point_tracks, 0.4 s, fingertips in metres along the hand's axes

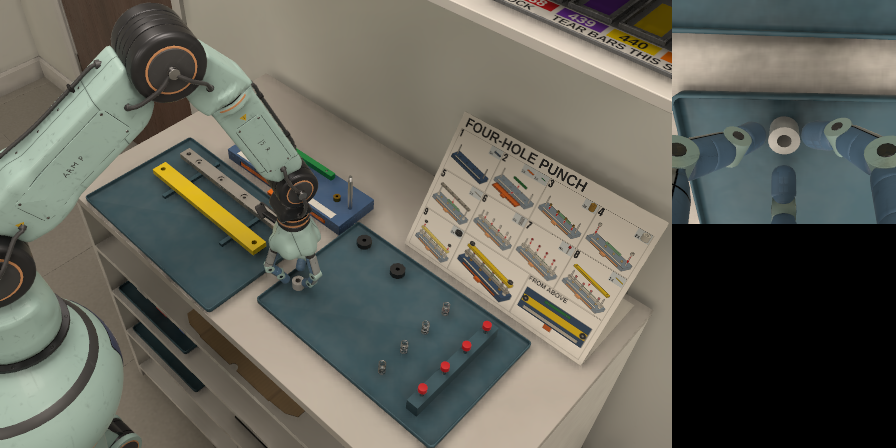R -75 97 1401, 1 69 72, 96 -21 19, 29, tips 0 -23 146, 20 11 147, -20 11 147. Base. Camera 1125, 0 -69 -73
0: (293.5, 231.0, 1.314)
1: (284.0, 276.1, 1.396)
2: (308.7, 270.4, 1.406)
3 thumb: (0.000, -0.023, 0.146)
4 index: (0.020, 0.011, 0.147)
5 middle: (-0.020, 0.011, 0.147)
base: (0.000, 0.000, 0.000)

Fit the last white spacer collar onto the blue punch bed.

0: (294.4, 237.8, 1.327)
1: (285.0, 282.1, 1.409)
2: (309.5, 276.4, 1.418)
4 index: (0.020, 0.011, 0.146)
